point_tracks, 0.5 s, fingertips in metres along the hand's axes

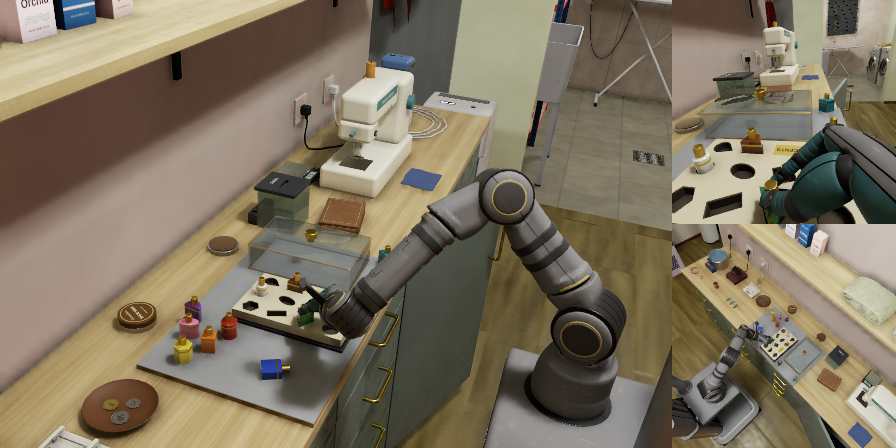R -56 159 1306, -68 34 65, 53 -39 75, 4, tips 13 26 105, 13 47 106, 6 38 54. Base. Camera 845, 6 -87 -48
0: (349.4, 288.5, 1.228)
1: (302.8, 308.6, 1.297)
2: (309.6, 302.7, 1.315)
3 thumb: (0.013, 0.026, 0.105)
4 index: (0.013, 0.047, 0.106)
5 middle: (0.006, 0.038, 0.054)
base: (0.000, 0.000, 0.000)

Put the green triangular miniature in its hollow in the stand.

0: (340.6, 284.1, 1.224)
1: (292.5, 307.3, 1.286)
2: (301.0, 299.4, 1.310)
3 thumb: (0.013, 0.020, 0.105)
4 index: (0.013, 0.053, 0.107)
